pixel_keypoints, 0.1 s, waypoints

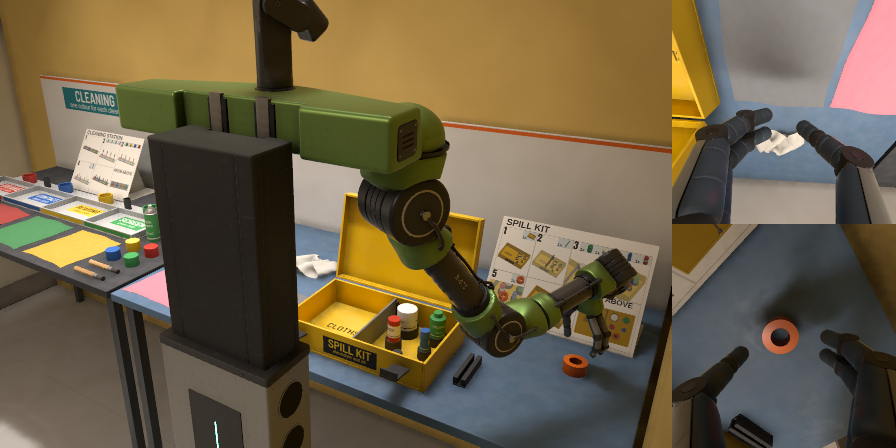R 609 288 1468, 7 93 36, 38 31 -87, 78, tips 0 -48 146, 12 47 147, -12 47 147. L -227 35 1769, 10 86 51, -84 -20 50, 26, tips 0 22 146, 12 -21 147, -12 -21 147. Base. Camera 1736, -1 -93 -38

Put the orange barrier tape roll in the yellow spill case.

R749609500730659498755687502t500500500i500500500m500500500 L416464500416514501430518499t500500500i500500500m500500500 B500500500
